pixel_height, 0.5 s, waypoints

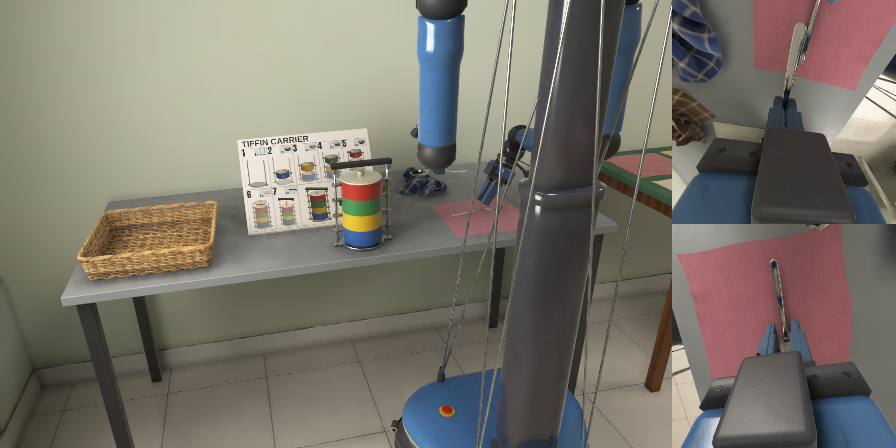R 452 669 1610, -46 88 -9, -20 -1 98, 20. L 303 563 1611, 0 100 0, 20 0 -98, 7. Base. Camera 715, -2 42 91, 100 4 0

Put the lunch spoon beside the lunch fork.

R497187065505500473519 L453178119500500500493 B500500500
